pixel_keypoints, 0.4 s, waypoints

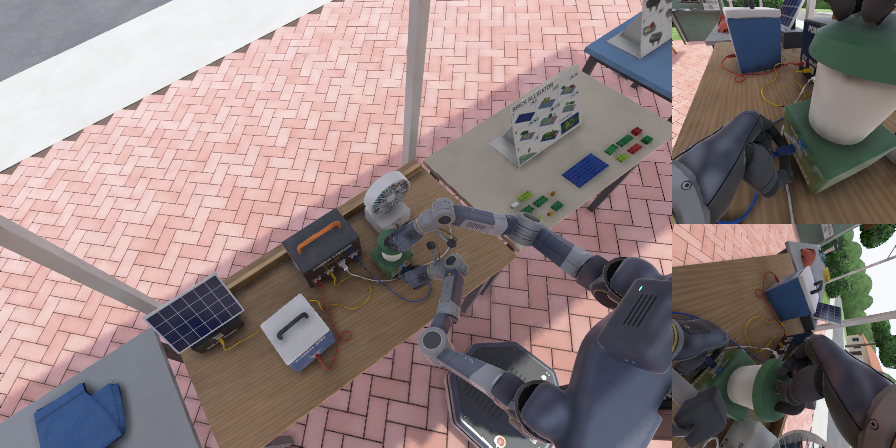R 226 74 1328, -17 15 97, -75 62 -23, 1, tips 15 35 124, 16 59 126, 7 43 74, -10 40 66, -21 39 60. L 273 189 1463, -22 -3 98, 83 -53 17, 2, tips 16 -33 107, 19 -55 109, 6 -45 63, -10 -42 56, -22 -41 51. Base. Camera 1426, -13 -48 -87

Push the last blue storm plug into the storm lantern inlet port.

R572524507562528506560531507t506501500i499500500m500499500r500500500l500500500 L581578500569570499567572501t503487492i504516490m500500500r500501501l500500500 B500500500
